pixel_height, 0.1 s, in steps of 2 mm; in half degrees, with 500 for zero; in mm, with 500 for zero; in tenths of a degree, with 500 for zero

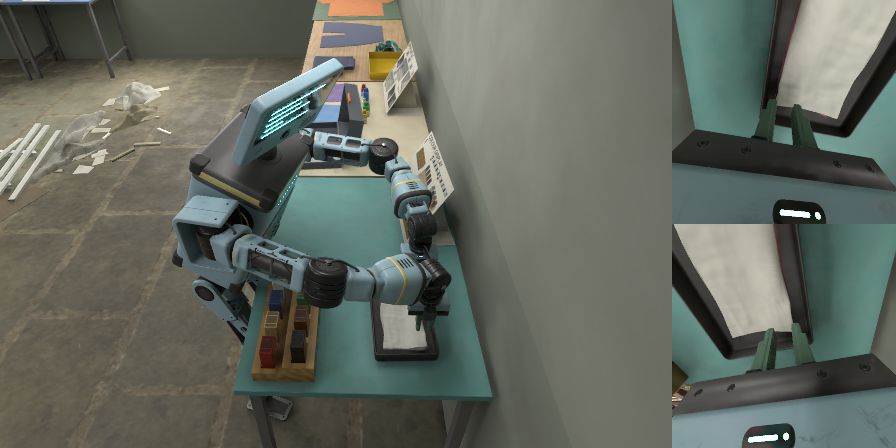R 236 1088 829, -2 100 -1, 100 2 -1, 22. L 242 1089 1034, 1 100 0, -100 1 0, 22. Base. Camera 1975, -1 64 77, 100 2 0

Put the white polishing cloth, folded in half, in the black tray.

R423324445 L415273445 B500500500
